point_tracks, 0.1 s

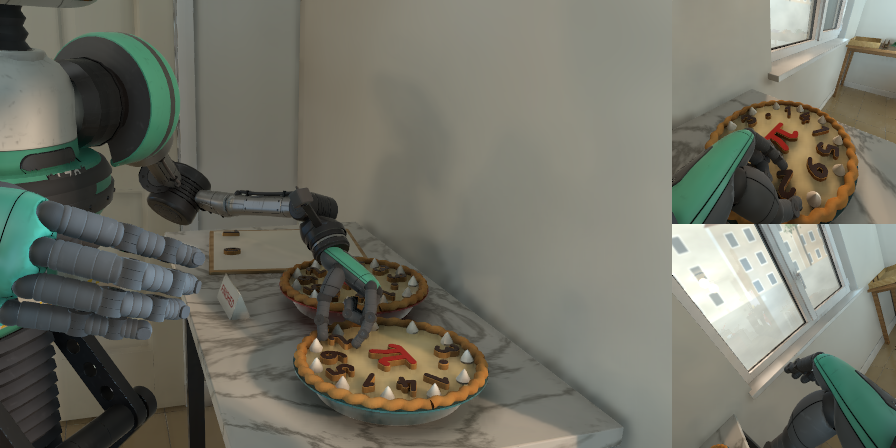R -139 18 468, 62 22 75, 75 13 -65, 96, tips 15 -12 123, 21 106 124, 4 106 125, -13 107 122, -28 104 102. L 8 160 993, -26 91 -33, -93 -14 34, 22, tips 15 -21 125, 15 -72 125, 7 -43 68, -10 -42 60, -22 -41 55. Base. Camera 473, 3 -96 -27
0: (-55.1, 208.8, 0.377)
1: (86.3, 237.4, 0.506)
2: (181.7, 264.2, 0.430)
3: (0.015, -0.012, 0.123)
4: (0.021, 0.106, 0.124)
5: (0.004, 0.106, 0.125)
6: (-0.013, 0.107, 0.122)
7: (-0.028, 0.104, 0.102)
10: (360.7, 257.3, 1.033)
11: (326.7, 331.5, 1.000)
12: (354.0, 337.2, 0.985)
13: (0.015, -0.021, 0.125)
14: (0.015, -0.072, 0.125)
15: (0.007, -0.043, 0.068)
16: (-0.010, -0.042, 0.060)
17: (-0.022, -0.041, 0.055)
base: (0.000, 0.000, 0.000)

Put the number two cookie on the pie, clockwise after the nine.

0: (-55.0, 208.7, 0.377)
1: (86.4, 237.3, 0.506)
2: (181.8, 264.2, 0.430)
10: (360.6, 249.4, 1.033)
11: (325.4, 323.2, 1.000)
12: (355.4, 329.3, 0.985)
13: (0.015, -0.018, 0.125)
14: (0.015, -0.075, 0.125)
17: (-0.021, -0.041, 0.055)
